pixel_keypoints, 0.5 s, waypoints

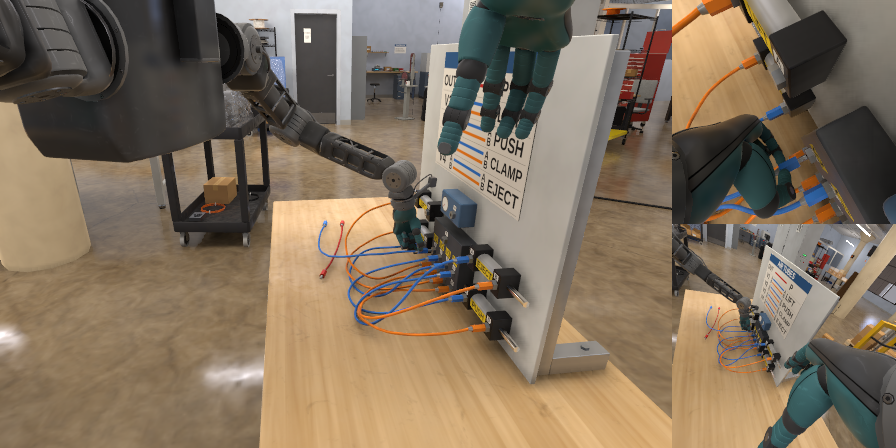R 123 -83 362, -15 87 47, 60 -31 74, 96, tips 15 -12 123, 21 106 124, 4 106 125, -13 107 122. L 228 82 1121, 28 92 -28, 7 -31 -95, 1, tips 18 -35 106, 19 -58 108, 7 -44 63, -10 -42 56. Base. Camera 575, 0 -92 -38

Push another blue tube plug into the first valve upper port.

R686133501t500500500 L570484500585543504584543497t502479487i504519487m500500500r500501500 B500500500
